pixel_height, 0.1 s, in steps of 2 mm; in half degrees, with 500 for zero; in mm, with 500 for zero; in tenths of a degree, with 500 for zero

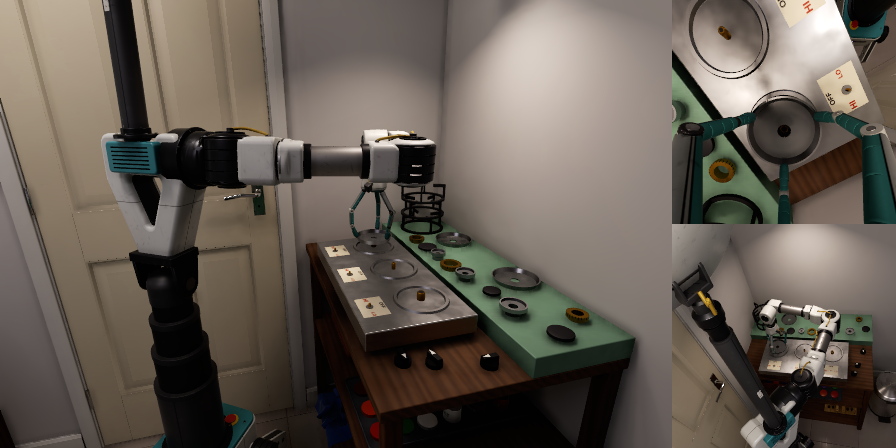R 111 424 1163, 0 100 0, -67 0 74, 101, tips 0 -55 199, 50 29 200, -50 29 200. Base. Camera 1335, -1 32 95, 100 3 0

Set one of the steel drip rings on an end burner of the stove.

R373233453500500500485t500512499i484490499m515490499 B500500500
